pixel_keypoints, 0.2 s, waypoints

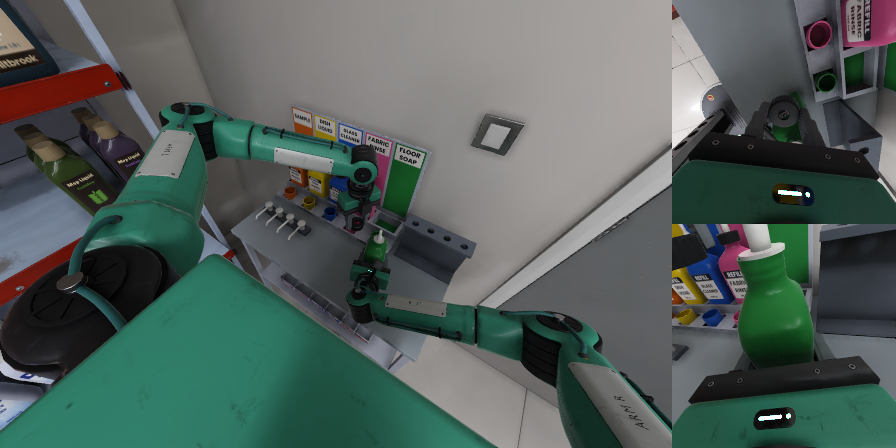R 128 102 770, 29 -51 81, 95 23 -20, 62. L 63 -6 708, 0 64 77, 90 -33 28, 44. Base. Camera 736, 0 -65 -76

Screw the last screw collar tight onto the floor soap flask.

R531582500526541499548549502 L537443423538485434523496432 B500500500
